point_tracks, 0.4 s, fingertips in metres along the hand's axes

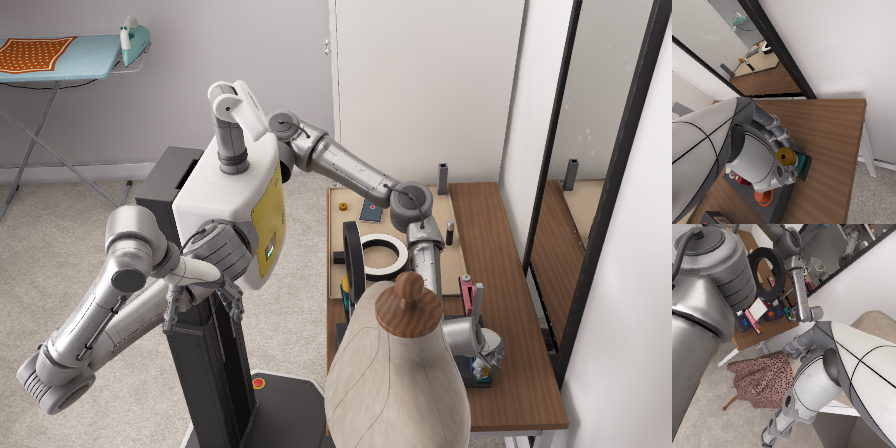R -246 168 1263, -5 88 48, 88 -19 43, 104, tips 9 -10 133, 25 112 135, 7 113 135, -11 113 131. L 355 347 1660, 1 76 65, -67 49 -56, 26, tips 15 -31 134, 26 -71 136, 7 -75 135, -11 -43 71. Base. Camera 1515, -4 -76 -65
0: (196.0, 259.3, 1.206)
1: (165.5, 324.3, 1.236)
2: (231.4, 307.4, 1.290)
3 thumb: (0.009, -0.010, 0.133)
4 index: (0.025, 0.112, 0.135)
5 middle: (0.007, 0.113, 0.135)
6 ring: (-0.011, 0.113, 0.131)
10: (490.5, 335.6, 1.582)
11: (478.6, 374.4, 1.647)
12: (489.1, 362.8, 1.673)
13 thumb: (0.015, -0.031, 0.134)
14 index: (0.026, -0.071, 0.136)
15 middle: (0.007, -0.075, 0.135)
16 ring: (-0.011, -0.043, 0.071)
base: (0.000, 0.000, 0.000)

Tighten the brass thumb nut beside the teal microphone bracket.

0: (196.0, 259.3, 1.206)
1: (165.6, 324.2, 1.236)
2: (231.5, 307.4, 1.290)
10: (490.3, 335.6, 1.583)
11: (478.0, 369.0, 1.660)
12: (488.9, 367.8, 1.662)
13 thumb: (0.016, -0.041, 0.131)
14 index: (0.025, -0.066, 0.134)
15 middle: (0.007, -0.069, 0.133)
16 ring: (-0.011, -0.043, 0.068)
